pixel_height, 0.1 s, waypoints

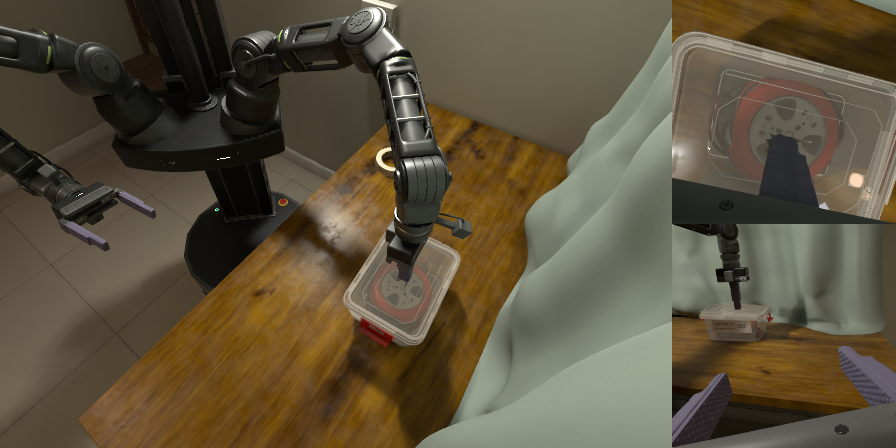R -461 584 422, 89 12 -44, -41 -23 -88, 110. L 147 618 325, 7 99 -9, -53 -4 -85, 0. Camera 742, 0 80 59, 100 0 0

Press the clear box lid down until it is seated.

R127226158500499500500 L406272122500500500500
